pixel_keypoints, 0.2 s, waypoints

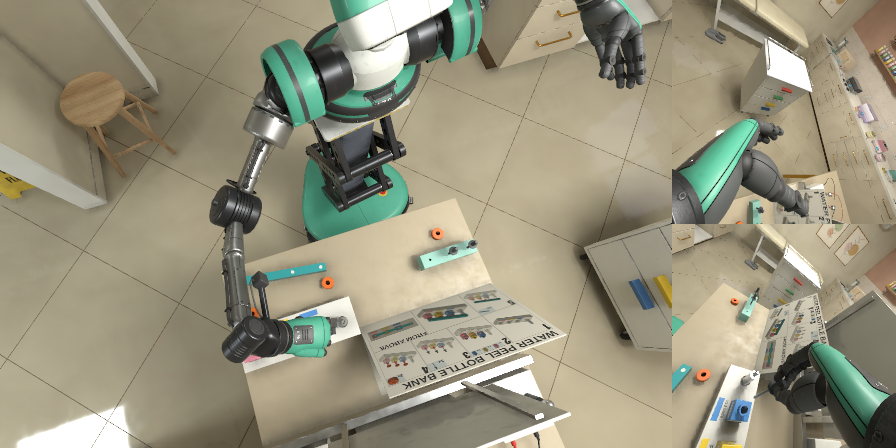R -45 227 795, 2 28 96, 100 -6 0, 3, tips 15 38 124, 24 57 125, 6 54 125, -10 42 59, -22 41 53. L 522 -271 663, 4 100 7, -88 7 -47, 96, tips 15 12 123, 21 -106 124, 4 -106 125, -13 -107 122, -28 -104 102. Base. Camera 1110, 0 -27 -96

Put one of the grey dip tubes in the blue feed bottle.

R465662498467661498474661499t500505499i499495498m500499499r500500499l500501499 L783176500766270499798283500 B500500500
